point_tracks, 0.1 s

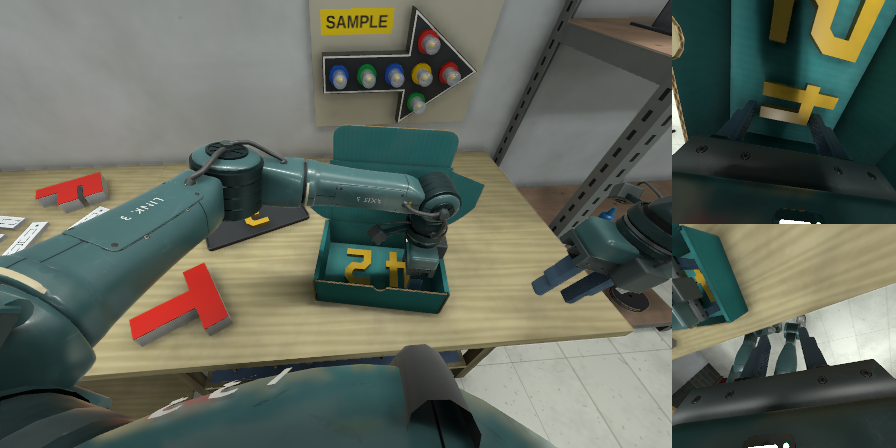R 327 97 414, -26 65 72, 96 27 10, 40. L 151 104 581, -1 70 72, 12 -71 69, 75. Base. Head 15 46. Camera 507, 0 -69 -72
0: (640.4, 239.5, 0.328)
1: (538.1, 283.6, 0.411)
2: (573.8, 293.7, 0.417)
10: (421.3, 234.4, 0.495)
11: (406.7, 255.0, 0.614)
12: (409.5, 293.4, 0.548)
base: (0.000, 0.000, 0.000)
head: (0.262, 0.803)

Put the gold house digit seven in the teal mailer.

0: (640.5, 239.2, 0.328)
1: (538.2, 283.4, 0.411)
2: (573.9, 293.5, 0.417)
10: (427.2, 216.4, 0.464)
11: (410.5, 241.7, 0.583)
12: (414.1, 280.7, 0.517)
head: (0.260, 0.802)
